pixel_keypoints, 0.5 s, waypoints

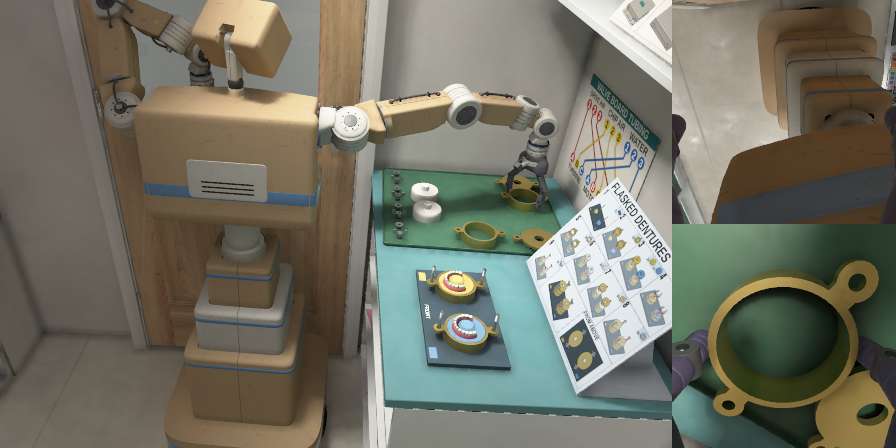R 556 -81 1673, -4 82 57, -58 -49 65, 88, tips 0 -53 147, 0 51 147. L -369 -259 1611, -4 82 57, 100 8 -3, 126, tips 0 75 146, 0 -74 147. Base. Camera 895, 4 -82 -57

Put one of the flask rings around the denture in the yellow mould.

R697393492700457495675438489t500524498i500466495 L367304500396366500345361500
